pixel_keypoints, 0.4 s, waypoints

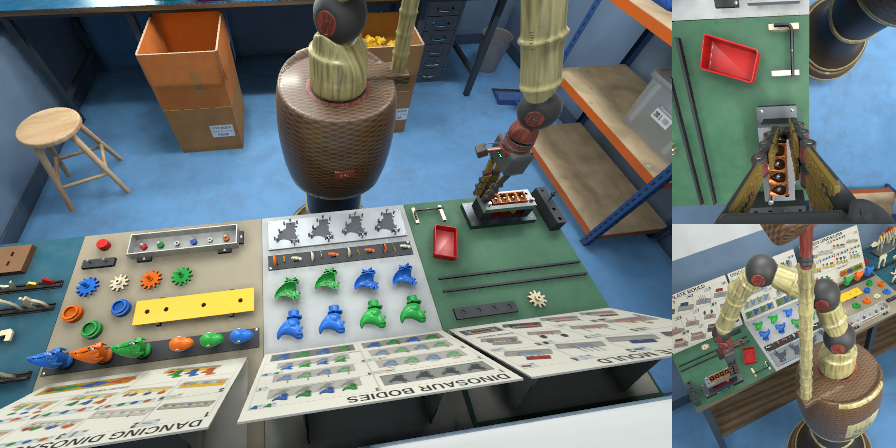R 415 -85 923, -3 56 83, -13 -82 55, 17. Base. Camera 800, 2 -56 -83

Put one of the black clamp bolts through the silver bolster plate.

R670400485655458484648439489 B500501500
